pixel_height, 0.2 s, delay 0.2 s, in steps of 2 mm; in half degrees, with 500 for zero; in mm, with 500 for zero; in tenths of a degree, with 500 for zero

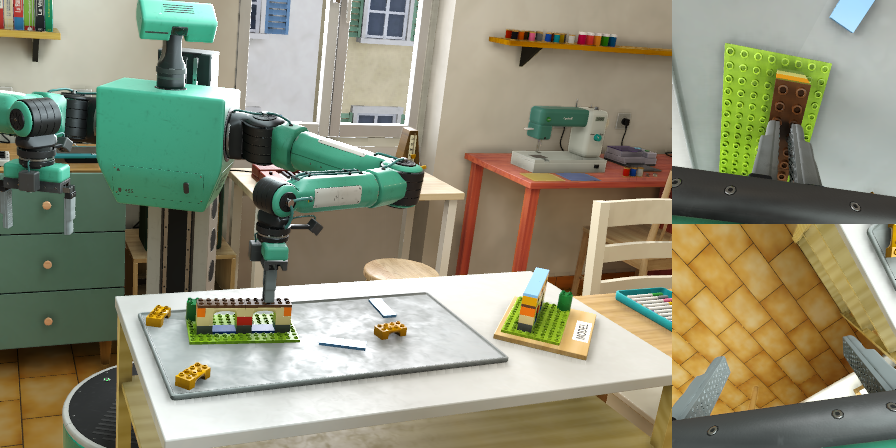R -530 514 1494, 1 100 -1, 100 -1 -9, 110. L -80 640 1545, 0 100 -1, 24 -1 -97, 10. Base. Camera 1514, 3 29 96, 100 -9 0

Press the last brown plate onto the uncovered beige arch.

R038224500500500500500 L255286445501481500536 B500500500
